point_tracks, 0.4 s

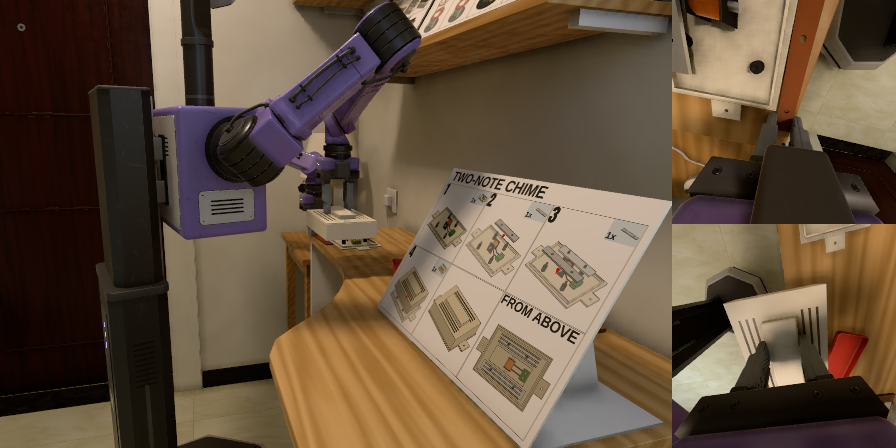R 3 -39 1122, -1 98 21, 95 -6 31, 41. L -65 25 1473, -1 98 20, -93 6 -36, 21. Base. Camera 334, 1 -98 -20
0: (336.8, 157.5, 1.097)
1: (324.3, 207.7, 1.113)
2: (348.2, 206.5, 1.132)
10: (314.8, 193.6, 1.449)
11: (308.5, 231.3, 1.466)
12: (320.7, 230.4, 1.480)
base: (0.000, 0.000, 0.000)

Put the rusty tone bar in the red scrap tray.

0: (336.7, 157.3, 1.097)
1: (326.3, 207.4, 1.114)
2: (346.3, 206.4, 1.130)
10: (314.2, 185.5, 1.444)
11: (311.1, 223.1, 1.464)
12: (317.1, 222.8, 1.471)
